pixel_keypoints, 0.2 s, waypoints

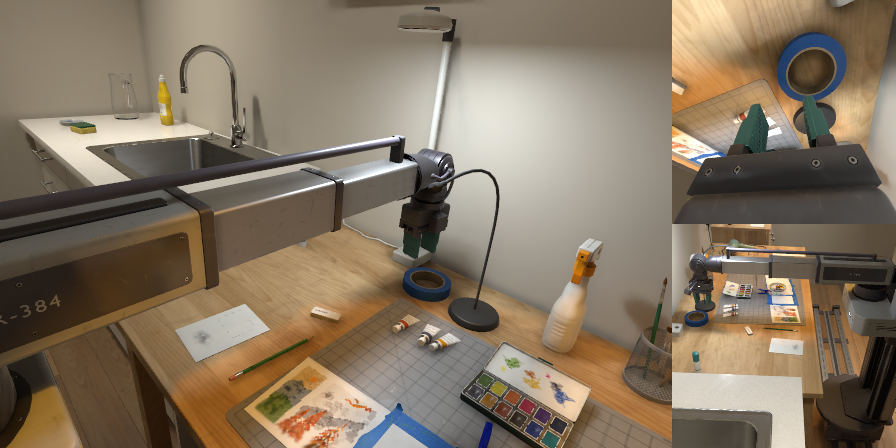R 186 52 851, -6 91 40, 82 -19 54, 44. Camera 502, 5 -91 -40

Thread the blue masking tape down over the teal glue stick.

R588477514571555515589546511
